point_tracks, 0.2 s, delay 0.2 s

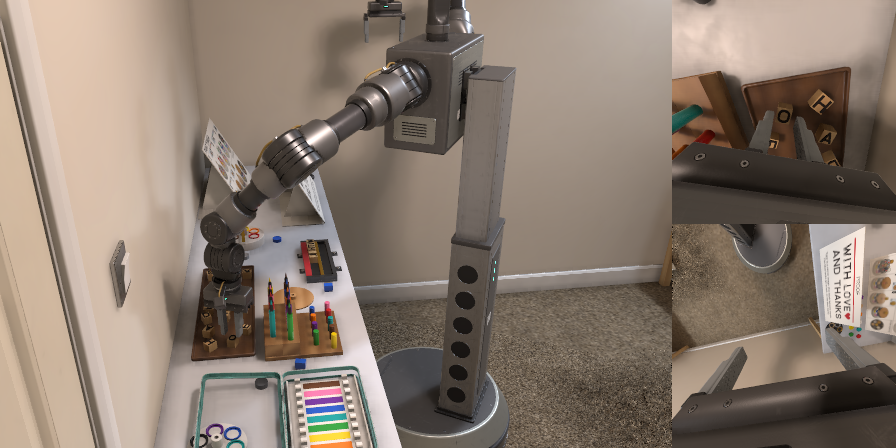R 166 -643 2119, 1 90 43, -99 6 -11, 110. L -258 263 1514, 1 90 43, -96 -10 24, 29. Base. Camera 1706, -1 -91 -42
0: (383.8, 0.8, 2.067)
1: (401.3, 37.0, 2.125)
2: (364.4, 38.1, 2.112)
10: (226.6, 287.4, 1.462)
11: (221.7, 327.6, 1.520)
12: (239.8, 330.5, 1.508)
base: (0.000, 0.000, 0.000)

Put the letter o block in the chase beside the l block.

10: (226.8, 289.6, 1.465)
11: (221.8, 329.7, 1.522)
12: (240.0, 332.6, 1.510)
